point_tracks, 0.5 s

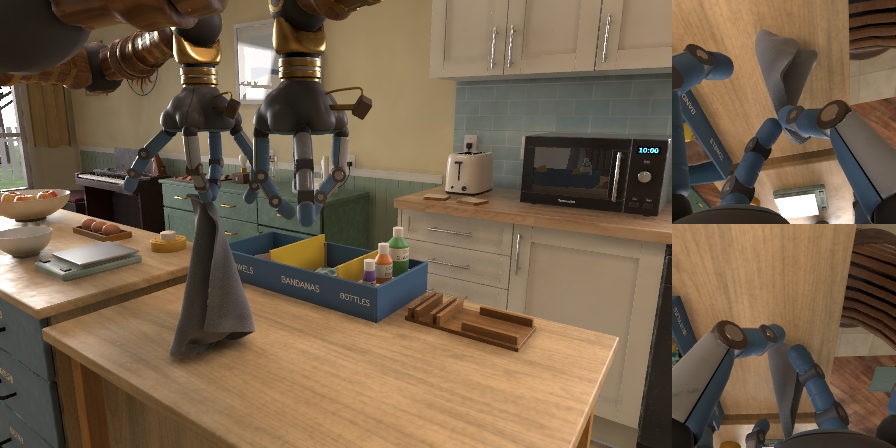R -50 -25 722, 0 98 22, -99 2 -10, 12, tips 0 -12 179, 138 0 162, 0 20 179, -139 0 161. L -226 -53 850, 0 97 22, -9 22 -97, 1, tips 0 5 176, 75 0 179, 1 -15 178, -139 0 161. Base. Camera 437, 0 -97 -23
0: (300.2, 123.6, 0.696)
1: (312.5, 205.8, 0.724)
2: (290.7, 206.2, 0.721)
3: (0.000, -0.012, 0.179)
4: (0.138, 0.000, 0.162)
5: (0.000, 0.020, 0.179)
6: (-0.139, 0.000, 0.161)
10: (201.5, 122.4, 0.824)
11: (203.8, 193.5, 0.840)
12: (208.0, 191.5, 0.861)
13: (0.000, 0.005, 0.176)
14: (0.075, 0.000, 0.179)
15: (0.001, -0.015, 0.178)
16: (-0.139, 0.000, 0.161)
base: (0.000, 0.000, 0.000)

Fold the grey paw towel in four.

0: (300.2, 123.6, 0.696)
1: (312.5, 205.8, 0.724)
2: (290.6, 206.2, 0.721)
5: (0.000, 0.020, 0.178)
6: (-0.139, 0.000, 0.162)
10: (201.5, 122.4, 0.824)
11: (203.9, 193.3, 0.841)
12: (207.9, 191.5, 0.860)
13: (0.000, -0.005, 0.169)
14: (0.074, 0.000, 0.179)
15: (0.000, -0.002, 0.170)
